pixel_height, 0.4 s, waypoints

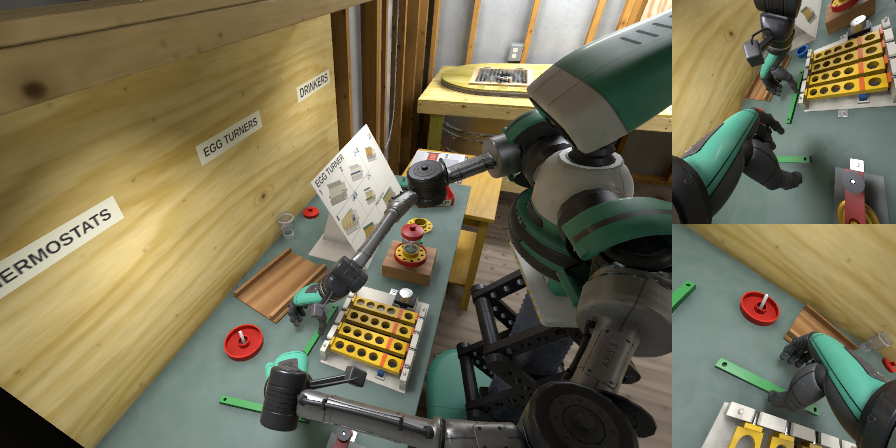R -116 712 534, -5 99 -9, -88 0 48, 54, tips 15 13 124, 21 81 126, 4 81 125, -12 82 122, -28 83 109. L -104 640 326, 1 100 -1, 21 -1 -98, 46, tips 15 -5 124, 15 -88 125, 6 -44 74, -10 -40 66, -22 -39 59. Base. Camera 754, -4 60 80, 100 7 0

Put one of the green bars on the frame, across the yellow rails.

R308325037500498500501t500500500i500500500m500500500r500500500l501500500 L303392114500500500501t500500500i500500500m500500499r500500499l501500499 B500500500
